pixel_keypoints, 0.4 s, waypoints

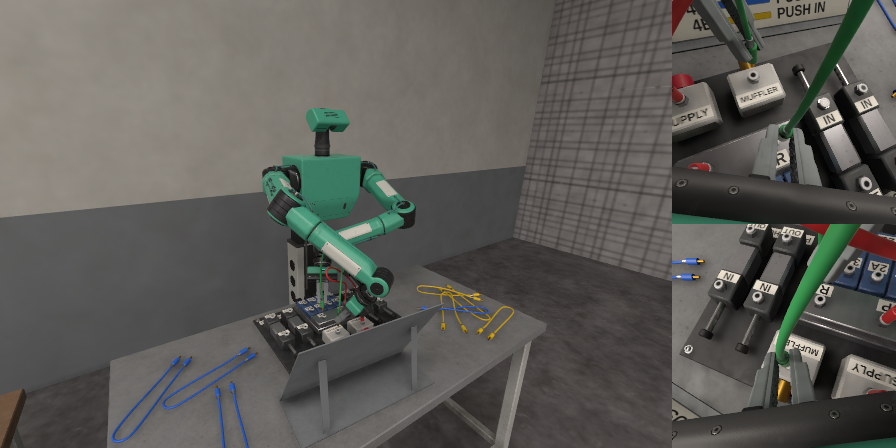R 13 310 1038, -57 66 49, 45 -25 86, 12. L -49 276 1132, 1 92 -39, -100 0 -5, 13. Base. Camera 706, 1 -96 -29

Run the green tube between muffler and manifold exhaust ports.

R525608501502640506505635496 L485564500483612500489612499 B500500500
